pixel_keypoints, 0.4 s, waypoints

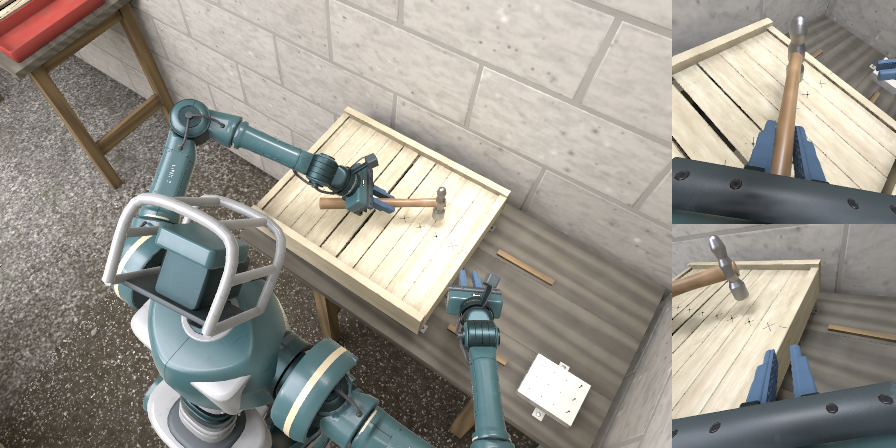R 305 121 1203, 11 -47 87, 99 8 -9, 16. L 129 -50 1281, 77 34 54, -3 87 -50, 21. Base. Camera 1287, -5 -51 -86

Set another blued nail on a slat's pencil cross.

R669701465665651470681661465 L514441500552473503551462495
